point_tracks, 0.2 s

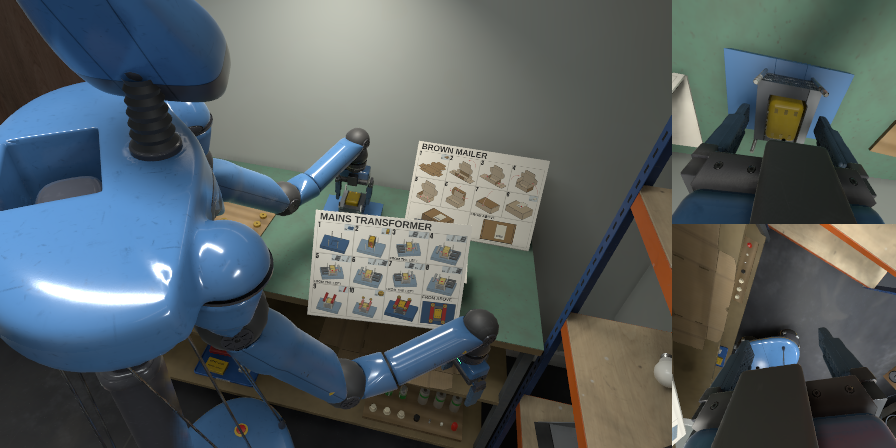R 303 390 1167, -4 76 65, 38 62 -69, 94. L 59 -92 1619, -4 76 65, -97 -18 15, 94. Base. Camera 1936, 4 -76 -65
0: (468.7, 353.2, 1.089)
1: (445.3, 362.3, 1.206)
2: (471.1, 401.6, 1.128)
10: (354.6, 166.7, 1.541)
11: (336.1, 193.3, 1.627)
12: (368.7, 199.0, 1.610)
base: (0.000, 0.000, 0.000)

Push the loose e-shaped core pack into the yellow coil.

10: (354.0, 173.2, 1.557)
11: (335.8, 199.1, 1.644)
12: (368.1, 204.8, 1.626)
